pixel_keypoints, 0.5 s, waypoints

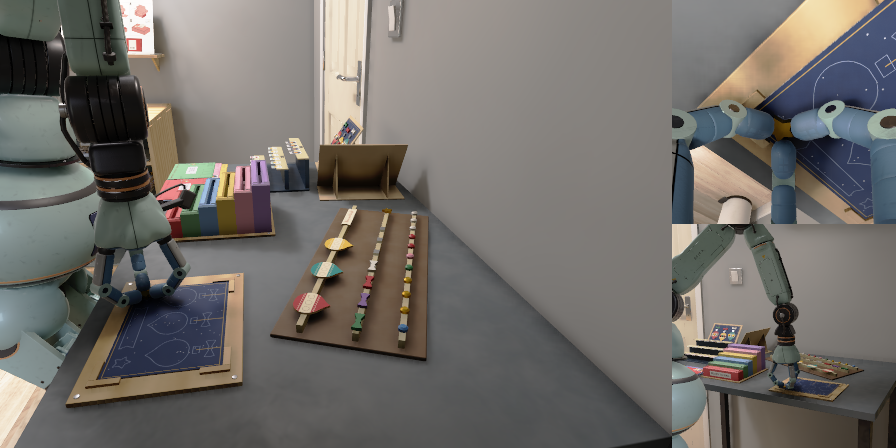R -262 99 573, -2 92 40, 49 36 -79, 14, tips 0 -16 133, 13 7 132, -13 7 133. Base. Camera 336, 2 -92 -40

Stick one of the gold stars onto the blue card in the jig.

R295490504309599506313620500t500499499i501501500m499501500 B500500500
